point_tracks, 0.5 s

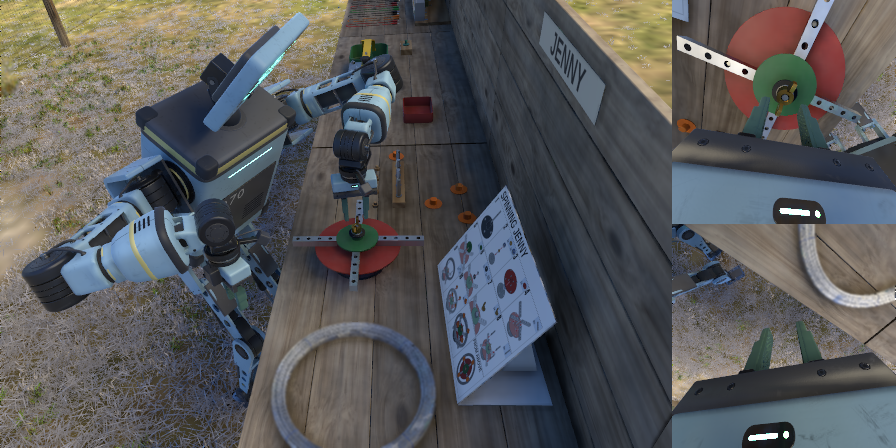R -212 160 1060, 8 78 62, 64 43 -63, 34. L 53 -25 1307, 8 78 62, -99 12 -3, 40. Base. Camera 1811, -8 -78 -62
0: (223.9, 256.0, 0.986)
1: (229.8, 291.1, 1.077)
2: (242.8, 304.3, 1.043)
10: (352.4, 175.3, 1.233)
11: (343.8, 215.0, 1.306)
12: (366.3, 212.2, 1.308)
base: (0.000, 0.000, 0.000)

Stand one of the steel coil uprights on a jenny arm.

0: (223.8, 256.0, 0.986)
1: (229.7, 291.1, 1.077)
2: (242.7, 304.3, 1.043)
10: (369.9, 150.8, 1.301)
11: (360.8, 189.9, 1.374)
12: (382.0, 187.0, 1.377)
